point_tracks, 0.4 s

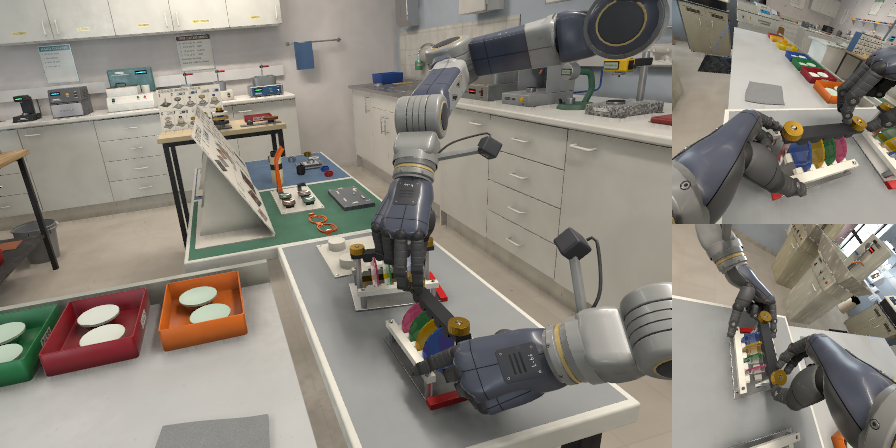R 114 76 659, 8 93 36, -39 36 -85, 25, tips 14 26 125, 24 66 125, 6 66 125, -10 40 60, -22 40 54. L 151 173 577, -16 36 92, 96 -16 22, 61, tips 16 4 125, 17 -99 126, 6 -45 63, -11 -43 56, -22 -42 51. Base. Camera 1274, -8 -93 -35
0: (412.9, 196.0, 0.616)
1: (418.1, 268.9, 0.678)
2: (410.5, 283.1, 0.640)
3: (0.014, 0.026, 0.125)
4: (0.024, 0.066, 0.125)
5: (0.006, 0.066, 0.125)
6: (-0.010, 0.040, 0.060)
7: (-0.022, 0.040, 0.054)
10: (502.7, 351.6, 0.467)
11: (484.4, 354.1, 0.586)
12: (426.2, 368.8, 0.568)
13: (0.016, 0.004, 0.125)
14: (0.017, -0.099, 0.126)
15: (0.006, -0.045, 0.063)
16: (-0.011, -0.043, 0.056)
17: (-0.022, -0.042, 0.051)
base: (0.000, 0.000, 0.000)

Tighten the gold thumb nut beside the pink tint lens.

0: (412.2, 195.8, 0.616)
1: (409.0, 269.2, 0.679)
2: (420.2, 283.0, 0.637)
3: (0.014, 0.027, 0.125)
4: (0.024, 0.067, 0.125)
5: (0.006, 0.067, 0.126)
6: (-0.010, 0.041, 0.065)
7: (-0.021, 0.040, 0.056)
10: (502.0, 352.2, 0.468)
11: (479.9, 355.6, 0.586)
12: (431.9, 367.6, 0.571)
13: (0.016, -0.031, 0.125)
14: (0.018, -0.062, 0.127)
17: (-0.022, -0.042, 0.050)
